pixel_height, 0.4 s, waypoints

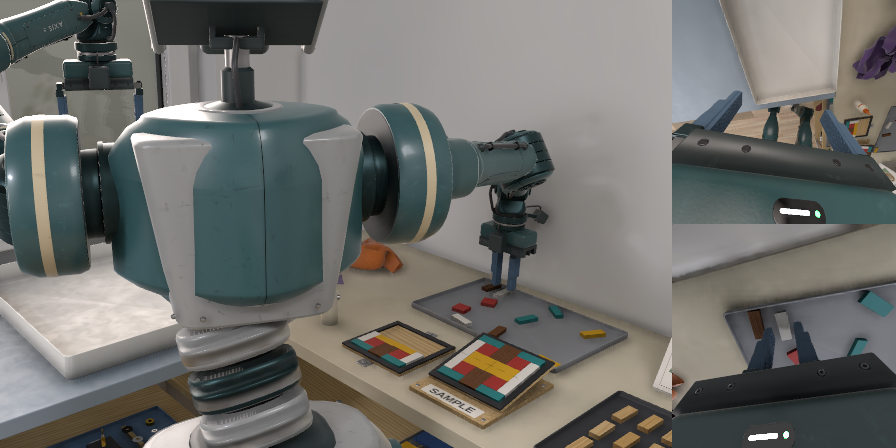R 362 576 1437, 0 100 0, 66 0 -75, 28. L -403 236 1269, 0 100 0, 95 0 31, 110. Base. Camera 611, 0 30 95, 100 -1 0

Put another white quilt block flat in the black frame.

R503286022500501500500 L102130376 B500500500
